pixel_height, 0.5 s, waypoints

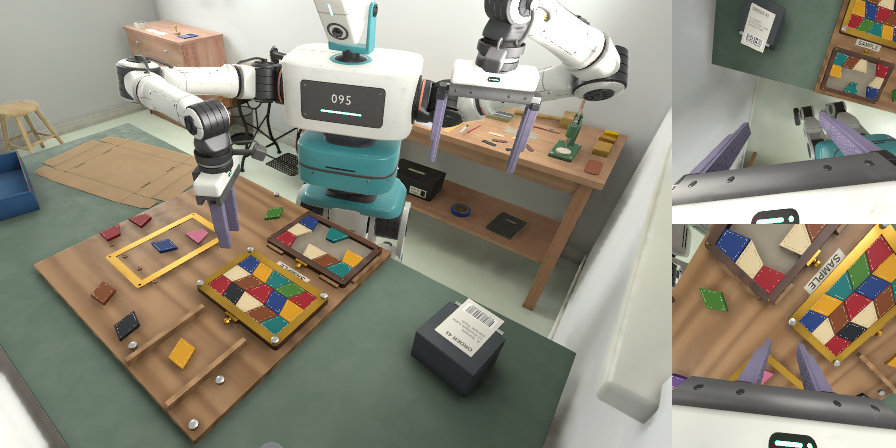R -219 537 656, 0 100 0, -8 0 -100, 47. L 257 342 647, 0 100 0, -96 0 27, 128. Base. Camera 602, 1 61 79, 100 -2 0

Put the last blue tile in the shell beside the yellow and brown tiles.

R165232059501446500501 L470158261500500500500 B500500500
